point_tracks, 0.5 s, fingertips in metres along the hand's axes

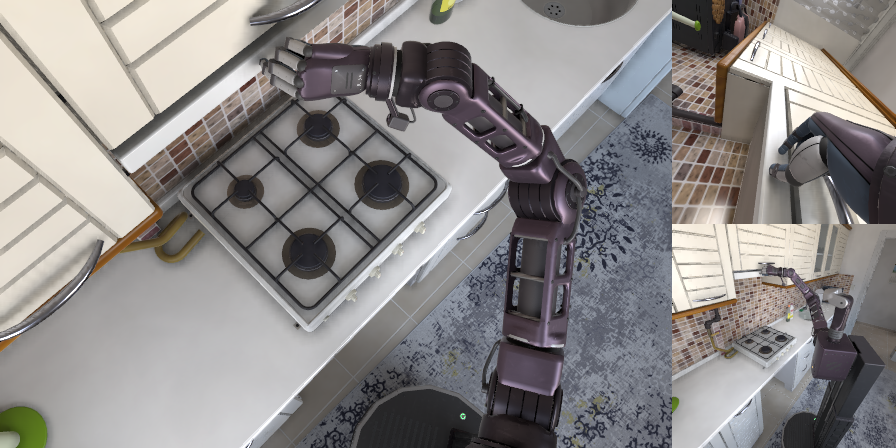R -72 -199 636, -75 -49 44, -65 49 -58, 7, tips 12 26 105, 13 55 105, 6 37 63, -9 34 55, -18 33 50. Camera 2142, -1 -35 -94
0: (351.5, 97.3, 0.583)
1: (283.8, 56.5, 0.644)
2: (268.0, 63.1, 0.628)
3 thumb: (0.012, 0.026, 0.105)
4 index: (0.013, 0.055, 0.105)
5 middle: (0.006, 0.037, 0.063)
6 ring: (-0.009, 0.034, 0.055)
7 little: (-0.018, 0.033, 0.050)

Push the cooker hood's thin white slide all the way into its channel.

0: (380.6, 129.2, 0.583)
1: (320.6, 80.6, 0.655)
2: (283.0, 99.3, 0.617)
3 thumb: (0.011, -0.001, 0.104)
4 index: (0.013, 0.076, 0.105)
